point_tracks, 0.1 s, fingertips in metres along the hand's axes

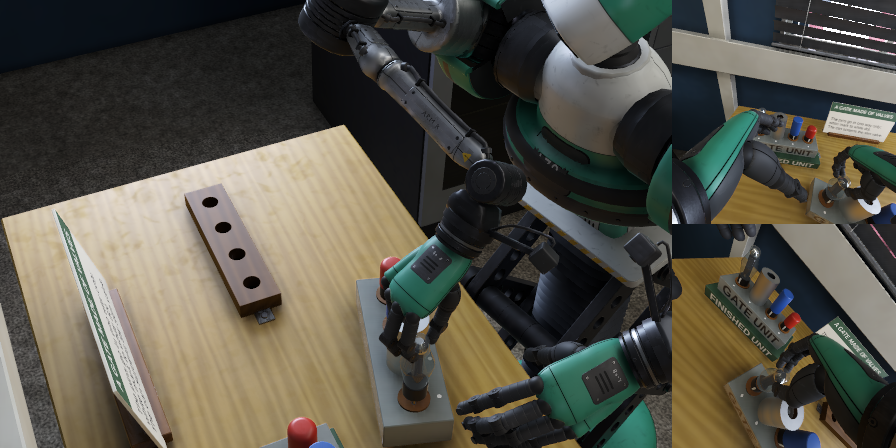R 103 144 1173, -2 72 69, -80 40 -44, 22, tips 15 29 124, 23 65 125, 6 66 125, -10 43 56, -22 42 51. L 176 168 1014, -58 18 80, 68 -43 59, 96, tips 15 12 123, 21 -106 124, 4 -106 125, -13 -107 122, -28 -104 102. Base. Camera 1080, 0 -72 -69
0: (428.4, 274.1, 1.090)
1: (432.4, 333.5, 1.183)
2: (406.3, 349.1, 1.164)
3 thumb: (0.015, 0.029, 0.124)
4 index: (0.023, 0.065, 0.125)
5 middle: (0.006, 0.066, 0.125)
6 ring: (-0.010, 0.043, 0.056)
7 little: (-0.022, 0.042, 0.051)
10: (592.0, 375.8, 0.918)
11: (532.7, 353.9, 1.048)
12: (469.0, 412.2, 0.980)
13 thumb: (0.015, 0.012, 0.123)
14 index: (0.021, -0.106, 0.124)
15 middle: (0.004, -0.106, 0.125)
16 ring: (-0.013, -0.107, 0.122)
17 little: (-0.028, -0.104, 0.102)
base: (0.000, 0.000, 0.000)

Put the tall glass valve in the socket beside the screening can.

0: (427.9, 277.4, 1.095)
1: (427.3, 339.1, 1.184)
2: (410.7, 349.1, 1.173)
3 thumb: (0.015, 0.045, 0.119)
4 index: (0.022, 0.058, 0.123)
5 middle: (0.006, 0.056, 0.121)
6 ring: (-0.011, 0.043, 0.056)
7 little: (-0.021, 0.041, 0.051)
10: (592.0, 375.6, 0.918)
11: (532.7, 353.7, 1.048)
12: (469.0, 411.9, 0.980)
